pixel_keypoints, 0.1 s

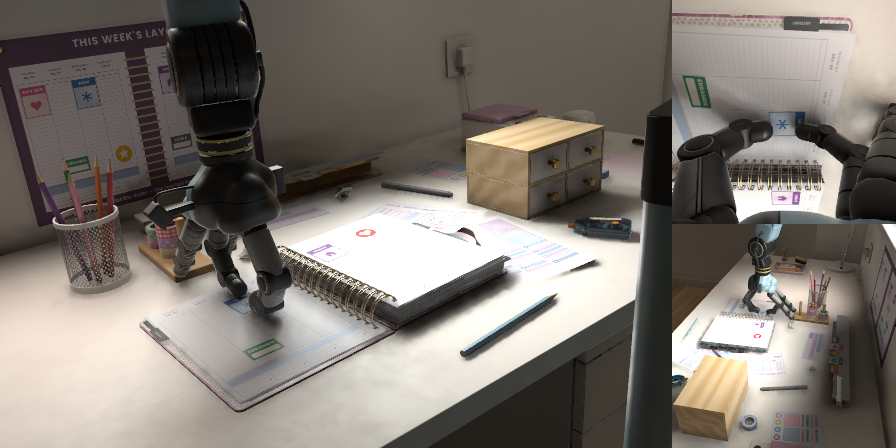R -103 92 778, 9 93 36, -59 -24 77, 26, tips 0 -26 157, 30 126 156, 0 24 160, -30 125 157. Base. Camera 361, -9 -93 -36

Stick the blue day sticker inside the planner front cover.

R399474499422623502407607494t500506499i500495505m500494498r500495504
